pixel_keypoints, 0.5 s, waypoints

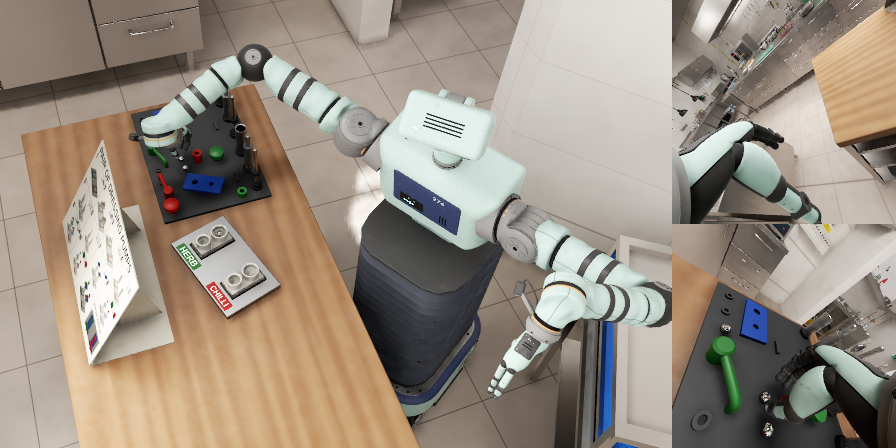R -422 -198 1968, -6 59 80, 31 -75 58, 24, tips 12 21 105, 18 58 105, 3 57 105. L 328 285 1401, -6 59 81, 62 -61 49, 81, tips 13 10 103, 18 -89 104, 3 -90 105. Base. Camera 1544, 6 -59 -81

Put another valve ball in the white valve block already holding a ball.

R342356512343411510351391513t500500500i500499500m500500500 L685677500
